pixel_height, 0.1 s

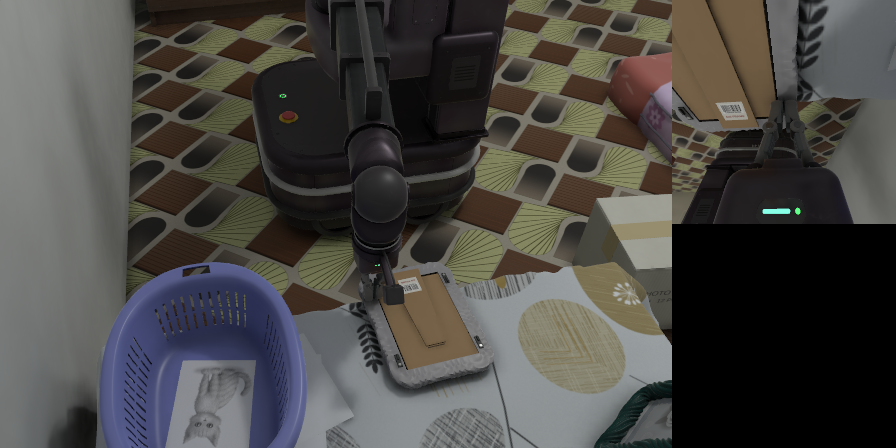R 57 742 620, -1 100 0, -97 0 -26, 2. Camera 773, 0 70 72, 100 0 0

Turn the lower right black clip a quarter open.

R372290032500502500518
